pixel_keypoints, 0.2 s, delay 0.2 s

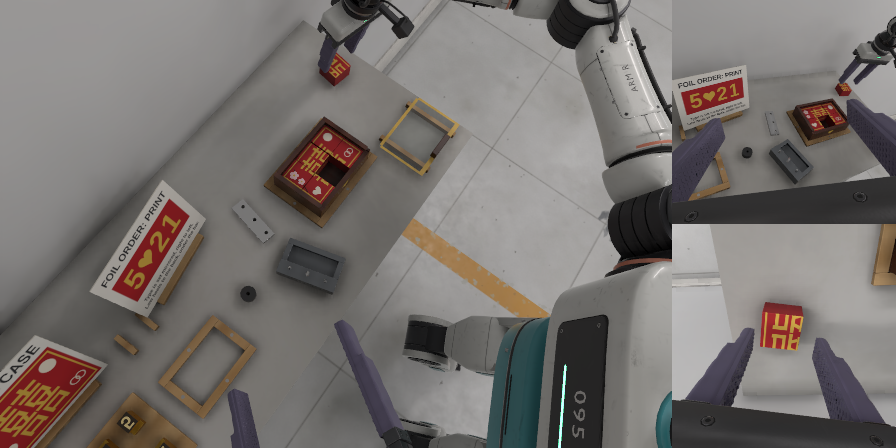R 3 -337 936, -22 17 96, -72 63 -28, 62. L -46 152 489, -33 -66 67, 82 -56 -15, 128. Camera 859, 9 -30 -95

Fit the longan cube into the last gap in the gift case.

R517197506513233504488262508 L492878500
